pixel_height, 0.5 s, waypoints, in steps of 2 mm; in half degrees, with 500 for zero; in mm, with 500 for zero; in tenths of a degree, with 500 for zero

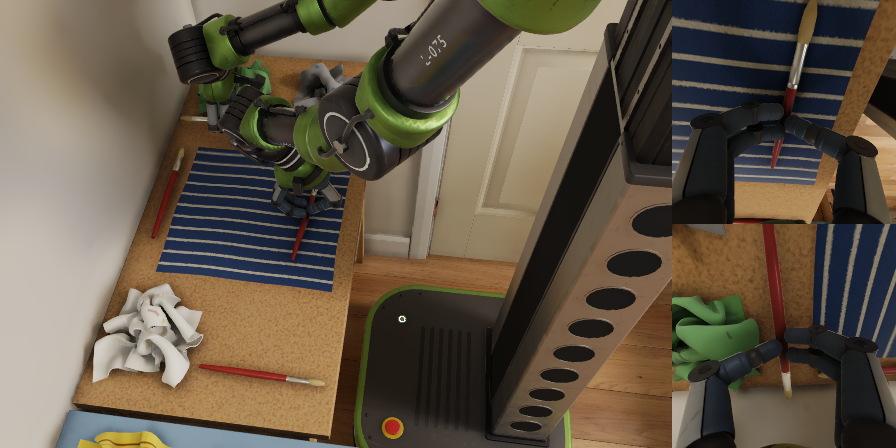R -231 901 864, 0 100 0, -11 0 -99, 3, tips 0 -11 129, 12 9 131, -12 9 131. L -79 924 667, 0 100 0, 99 0 -16, 0, tips 0 9 129, 12 -9 131, -12 -5 129. Base. Camera 1697, -2 82 57, 100 3 0

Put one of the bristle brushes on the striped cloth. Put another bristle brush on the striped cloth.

R228121398500500500497t500504498i500496498m500496498 L307212384500498500500t500497498i500503498m500500500
